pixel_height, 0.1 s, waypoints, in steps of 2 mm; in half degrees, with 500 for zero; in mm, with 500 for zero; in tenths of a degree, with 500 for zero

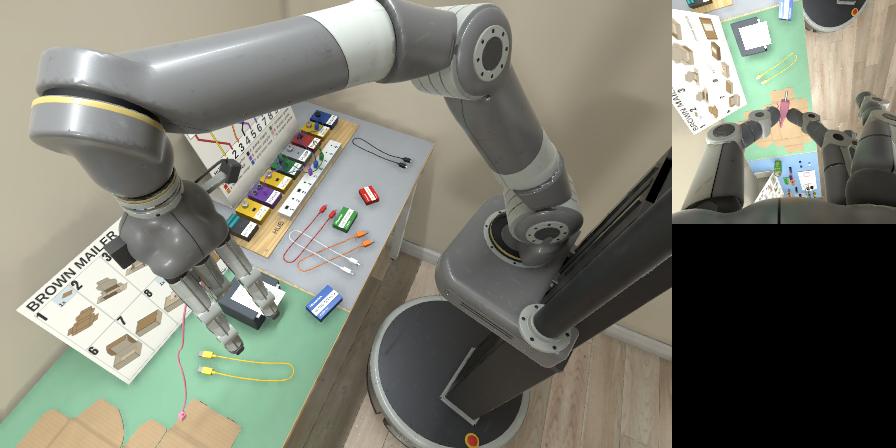R -180 476 246, 0 100 0, 75 0 -66, 8, tips 0 -17 176, 30 100 174, 0 14 178, -30 100 174. Base. Camera 1777, 0 82 58, 100 0 0

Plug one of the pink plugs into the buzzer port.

R202277650500500500492t500504498i500500500m500493498r500500500 B501500500
